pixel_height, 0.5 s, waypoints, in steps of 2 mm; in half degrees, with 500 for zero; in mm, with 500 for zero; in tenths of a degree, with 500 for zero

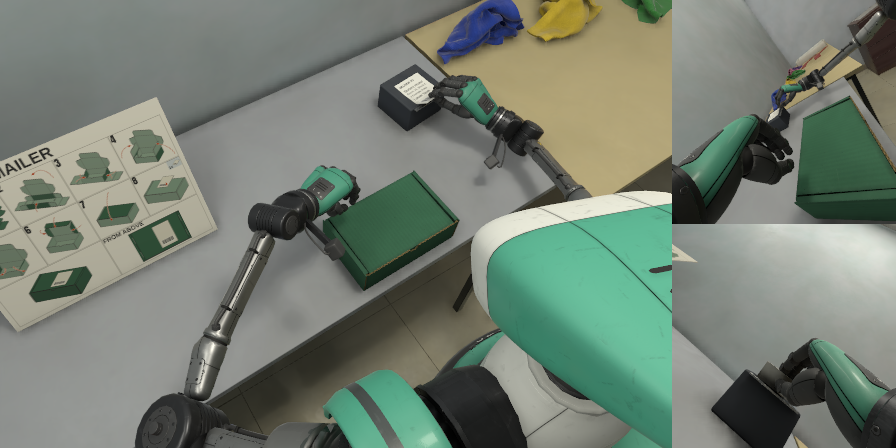R 252 882 891, -71 42 56, -41 -90 16, 0, tips 16 43 123, 20 56 125, 4 52 125, -12 48 121, -28 51 109. L 40 838 562, 25 91 32, -57 41 -72, 4, tips 15 -37 124, 21 -57 126, 4 -57 125, -12 -58 122, -28 -60 109. Base. Camera 1777, 2 85 52, 100 -2 0

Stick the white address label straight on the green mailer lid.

R432080465500500500500t500504499i500493498m500497498r500501500l500500500 L345202469500500500501t500500500i500500499m500500500r500500500l500500500 B500500500
